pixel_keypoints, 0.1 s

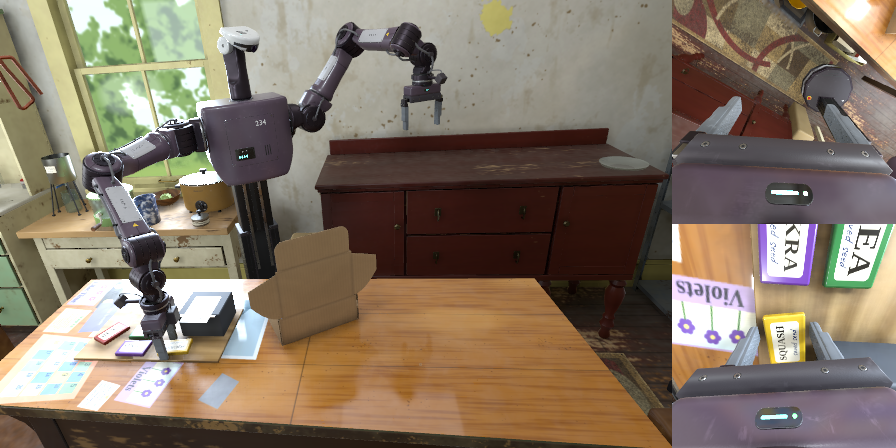R -443 320 1085, 7 90 42, -5 -42 91, 66. L 279 -328 1336, 7 90 43, -92 23 -33, 110. Base. Camera 743, -7 -90 -42

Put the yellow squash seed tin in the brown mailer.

R321624500329688517336670484 L585291500567353500600344500
